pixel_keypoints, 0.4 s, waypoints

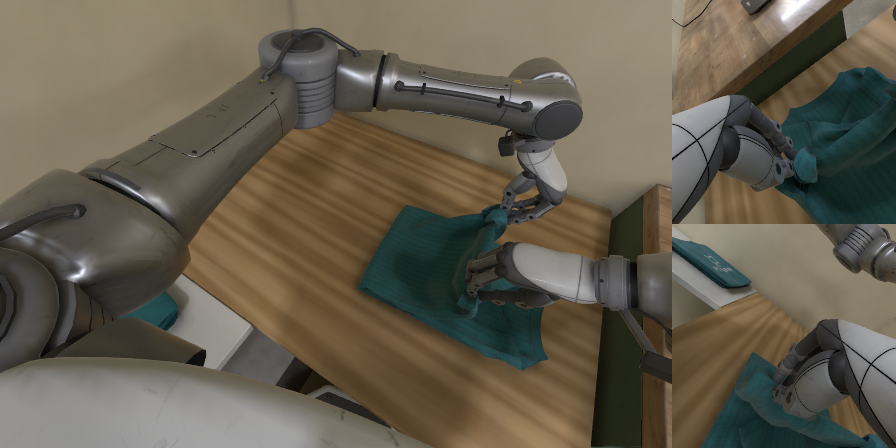R 238 112 469, -25 46 85, -82 -57 7, 1, tips 18 46 132, 24 62 135, 7 63 135, -11 58 132. L 340 -23 572, -17 51 85, -83 -53 15, 0, tips 18 -47 133, 26 -61 136, 6 -58 135, -11 -53 132. Base. Head 20 53. Camera 590, 0 -60 -80

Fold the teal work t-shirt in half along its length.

R712600564653628552645620551t501513495i499490496m499494497r500501500 L721456549668503541677510542t501483493i497513495m500505498 B500500500 E501500
